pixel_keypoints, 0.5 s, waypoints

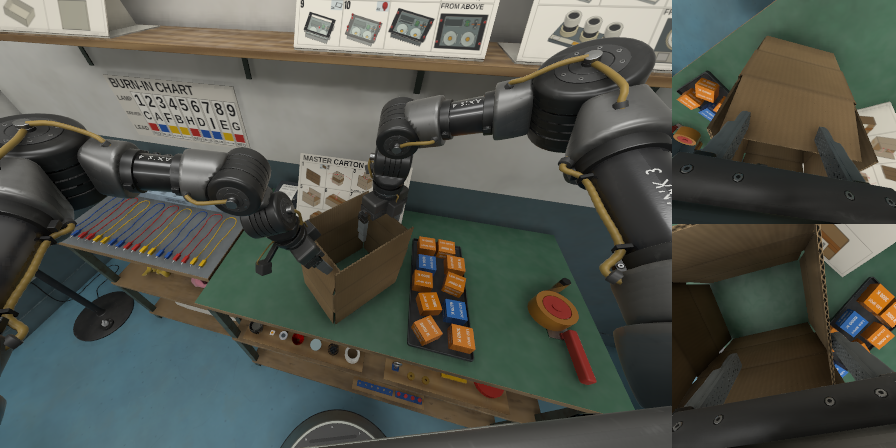R 118 6 662, 0 68 73, 82 -42 39, 110. L -46 80 600, 34 46 82, -57 -59 57, 80. Base. Head -5 47. Camera 760, 0 -69 -73

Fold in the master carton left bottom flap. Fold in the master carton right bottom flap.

R533474505509539502546507504 L468534589485530569507567576 B500500500 E499500
